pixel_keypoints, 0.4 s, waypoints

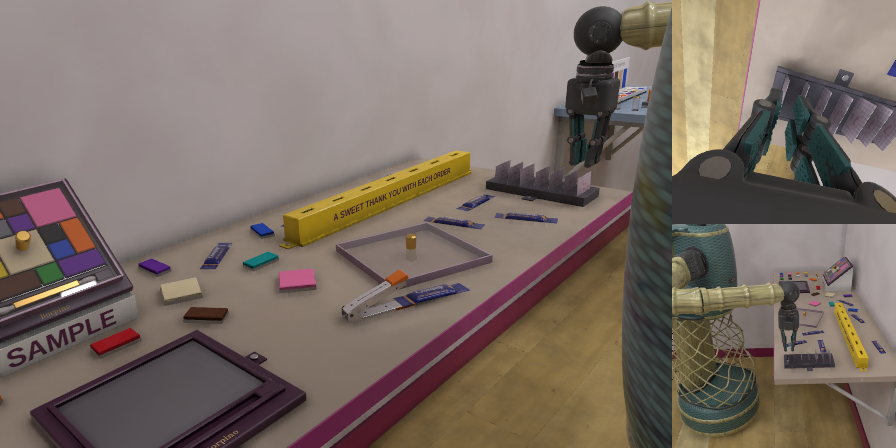R 490 -135 1128, 5 93 35, -72 -21 66, 16. Base. Camera 388, -5 -93 -35

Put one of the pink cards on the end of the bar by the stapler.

R749329511755421508736418508 B500500500
